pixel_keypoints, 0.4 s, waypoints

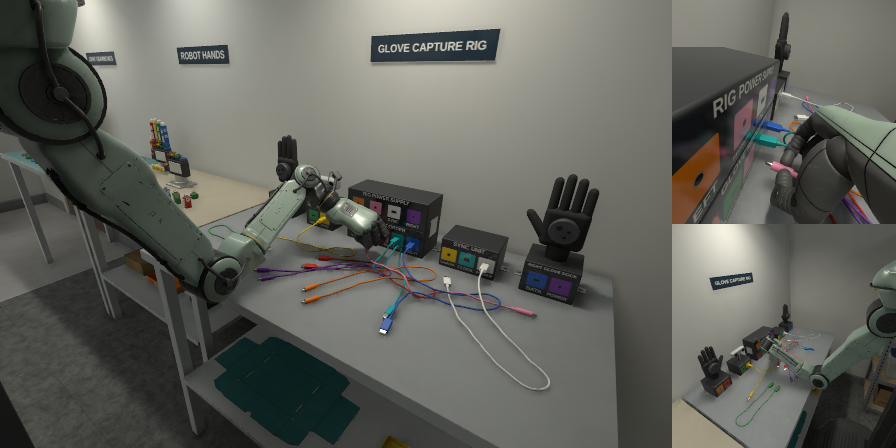R 107 57 963, 39 73 56, 73 13 -67, 0, tips 22 43 128, 25 67 131, 8 55 75, -14 52 67. Base. Camera 467, 1 -92 -40

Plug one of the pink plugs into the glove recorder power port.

R528478514538525513544526514t502509496i502490494m500500500r500500500 B500500500
